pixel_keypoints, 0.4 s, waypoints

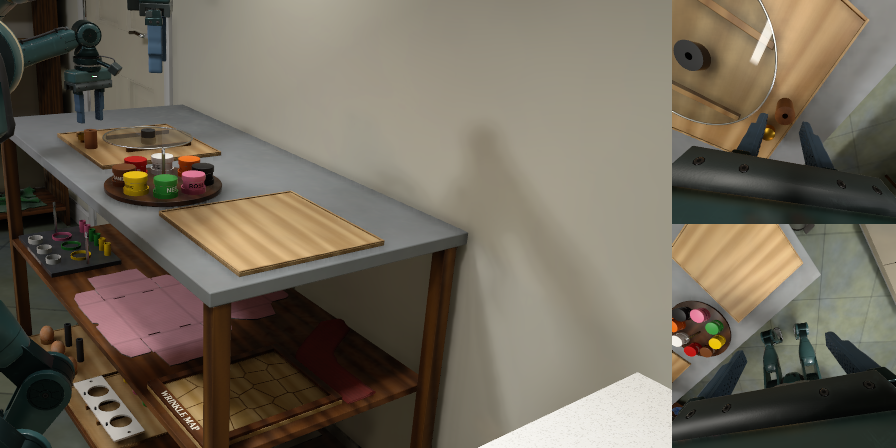R -293 -271 1250, -6 94 35, 16 35 -92, 110. L -629 -274 1943, -7 93 35, -58 25 -77, 45. Base. Camera 1368, 6 -94 -35

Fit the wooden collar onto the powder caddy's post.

R321144500 L254296508246369507265362509 B500500500
